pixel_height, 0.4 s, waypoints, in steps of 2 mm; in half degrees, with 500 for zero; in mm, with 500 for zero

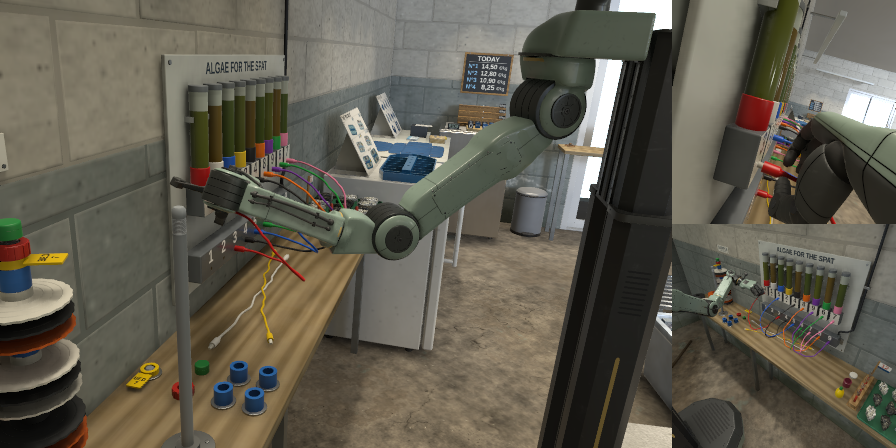R -230 369 1176, -26 78 56, 29 -49 82, 8, tips 22 37 129, 24 76 130, 8 53 90, -13 48 80. Camera 1400, 2 31 95, 100 -5 0

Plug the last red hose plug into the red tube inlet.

R226211514500500500493t500504500i500494500m500500500r500500500
